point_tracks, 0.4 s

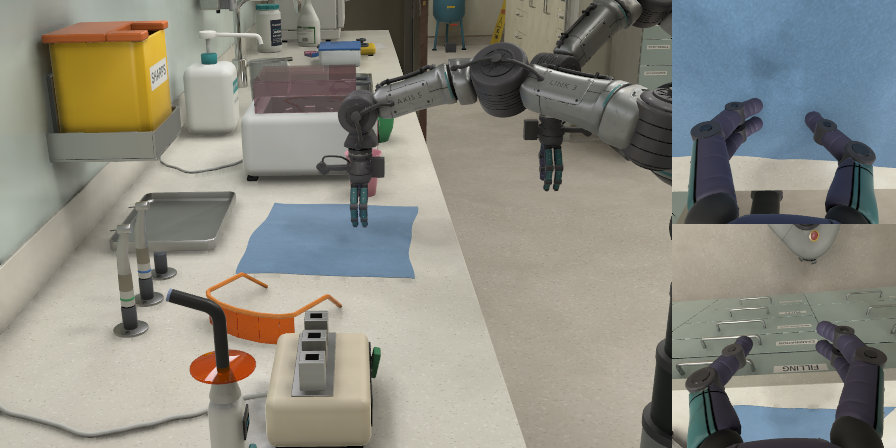R 344 -72 1359, 2 94 33, -1 33 -94, 44, tips 0 -28 96, 8 28 97, -8 28 97. L 41 -12 1351, 3 94 33, 13 -33 93, 29, tips 0 21 96, 8 -20 96, -8 -20 96. Camera 474, -2 -94 -33
0: (551.1, 105.3, 1.319)
1: (542.0, 172.9, 1.390)
2: (551.1, 184.1, 1.329)
3: (0.000, -0.028, 0.096)
4: (0.008, 0.028, 0.097)
5: (-0.008, 0.028, 0.097)
10: (359.1, 143.2, 1.312)
11: (361.9, 210.8, 1.374)
12: (358.7, 220.6, 1.328)
13: (0.000, 0.021, 0.096)
14: (0.008, -0.020, 0.096)
15: (-0.008, -0.020, 0.096)

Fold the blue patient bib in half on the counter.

0: (551.1, 105.6, 1.319)
1: (542.0, 173.1, 1.390)
2: (551.1, 184.4, 1.329)
10: (358.4, 151.1, 1.316)
11: (361.2, 218.1, 1.379)
12: (358.0, 228.3, 1.333)
13: (0.000, 0.021, 0.097)
